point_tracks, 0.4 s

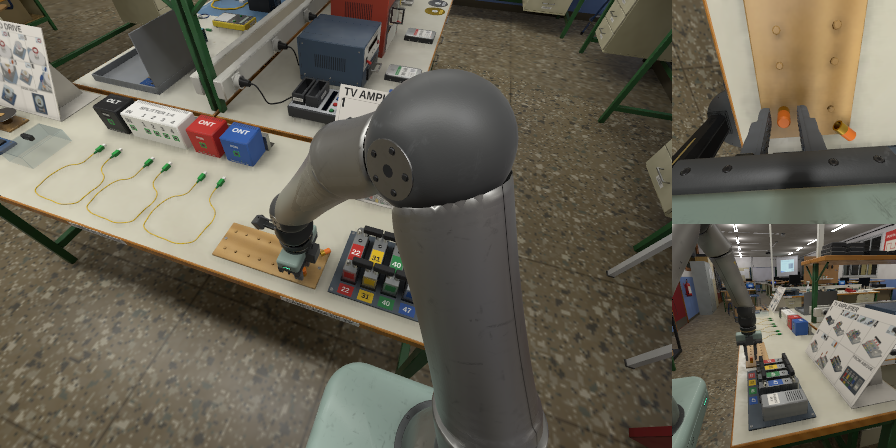R -82 109 719, 0 59 81, 33 -76 56, 28. Camera 677, 0 -59 -81
0: (296.0, 241.1, 0.622)
1: (297.1, 276.5, 0.706)
2: (304.9, 259.5, 0.732)

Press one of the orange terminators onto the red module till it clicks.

0: (295.9, 240.4, 0.620)
1: (299.3, 270.9, 0.711)
2: (302.6, 263.7, 0.722)
